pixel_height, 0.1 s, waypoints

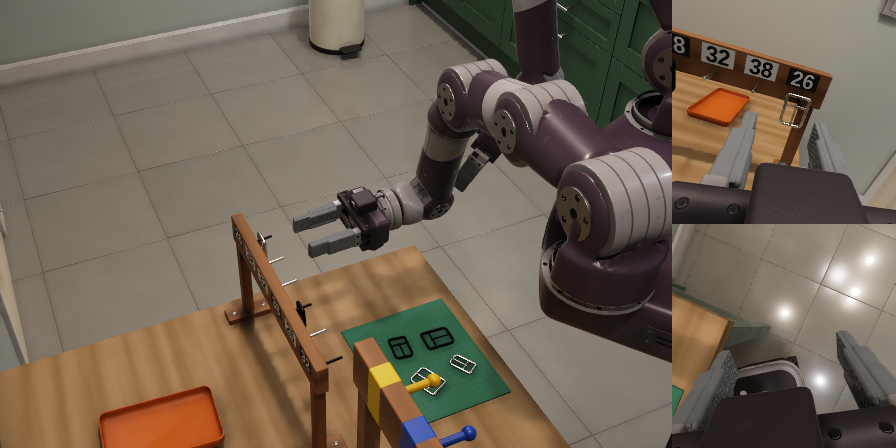R 243 907 1224, -36 91 21, 53 1 85, 94. L -46 879 1008, -90 1 -44, -44 -8 89, 50. Base. Camera 1043, 0 65 76, 100 0 0

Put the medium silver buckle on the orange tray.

R474168126499508495500 L299236151489504506500 B500501500
